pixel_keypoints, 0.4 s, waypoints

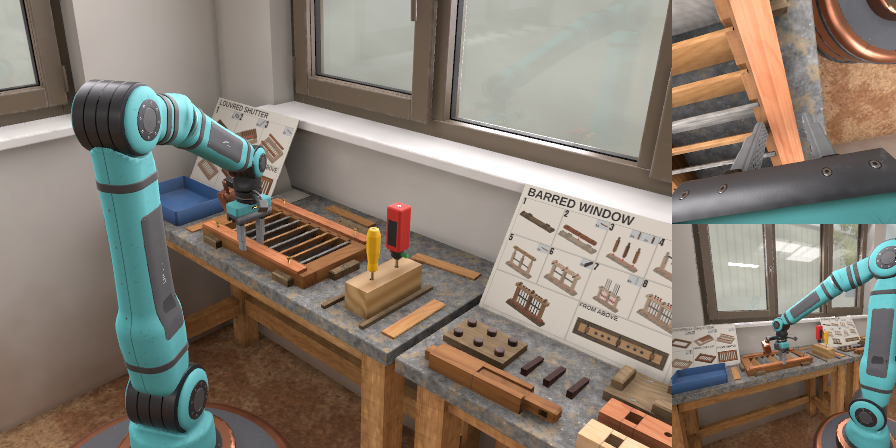R -221 48 1703, 0 91 41, -71 29 -64, 46. Camera 797, -1 -91 -41

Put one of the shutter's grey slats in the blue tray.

R425449488438505495412519488
